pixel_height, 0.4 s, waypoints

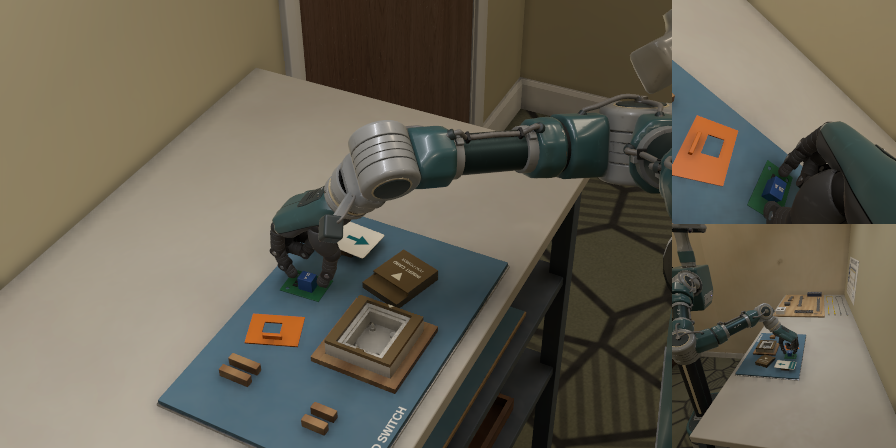R -86 885 973, 0 100 1, -90 0 43, 16, tips 15 25 124, 15 69 125, 6 43 74, -10 40 66, -21 39 59. Camera 920, -4 64 77, 100 6 0

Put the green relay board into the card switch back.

R307273036500500500499t500502500i500498500m500500499r500500500l500500500
